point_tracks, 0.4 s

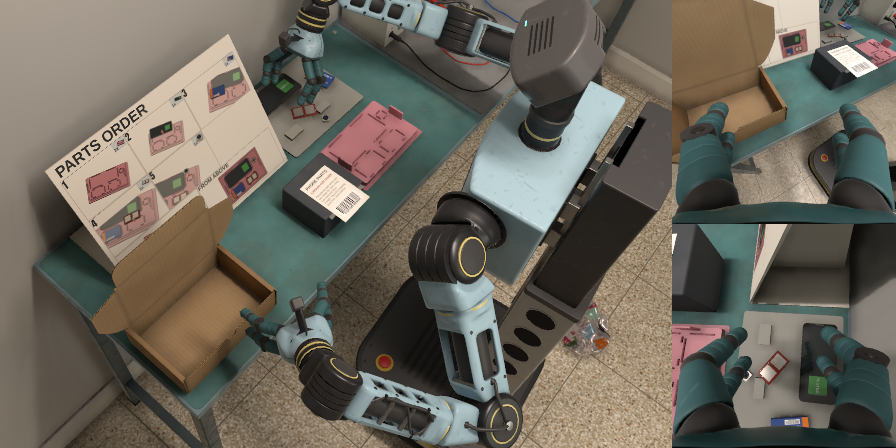R -100 -283 1508, -33 83 44, -82 -49 30, 76, tips 19 -46 131, 19 47 132, -19 47 132, -19 -46 132. L -80 142 1186, -34 -38 86, 92 -31 23, 112, tips 19 66 131, 19 -66 131, -19 -66 131, -19 66 131. Base. Camera 1247, 6 -51 -86
0: (305.5, 33.1, 1.455)
1: (305.9, 97.6, 1.494)
2: (269.1, 77.7, 1.522)
3: (0.019, -0.046, 0.131)
4: (0.019, 0.047, 0.132)
5: (-0.019, 0.047, 0.132)
6: (-0.019, -0.046, 0.132)
10: (308.6, 348.2, 1.083)
11: (323.4, 296.1, 1.201)
12: (248.2, 322.9, 1.171)
13: (0.019, 0.066, 0.131)
14: (0.019, -0.066, 0.131)
15: (-0.019, -0.066, 0.131)
16: (-0.019, 0.066, 0.131)
base: (0.000, 0.000, 0.000)

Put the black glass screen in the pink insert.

0: (290.2, 37.7, 1.464)
1: (290.5, 99.2, 1.522)
2: (257.7, 76.3, 1.549)
4: (0.019, 0.046, 0.131)
5: (-0.019, 0.046, 0.131)
6: (-0.019, -0.046, 0.131)
10: (308.3, 348.4, 1.083)
11: (323.3, 296.3, 1.201)
12: (248.0, 323.0, 1.171)
